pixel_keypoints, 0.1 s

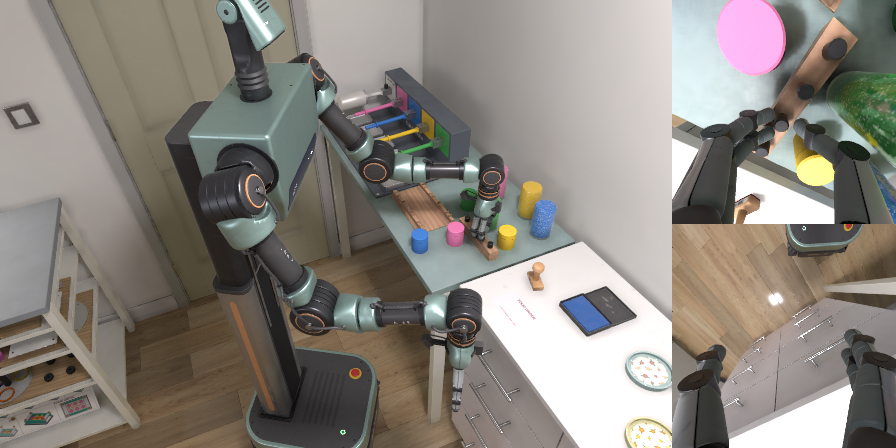R 279 348 1144, 10 74 66, 22 -67 71, 126, tips 0 -75 146, 12 74 147, -12 74 147. L 452 25 1526, 10 74 66, 64 -56 52, 20, tips 0 19 145, 12 -18 147, -12 -18 147. Base. Camera 1976, -10 -74 -66

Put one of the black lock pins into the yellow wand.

R623678500618767500620683500t500500500i500500500m500500500 L649467500647507499643515502t500496500i500505500m500505500 B500500500
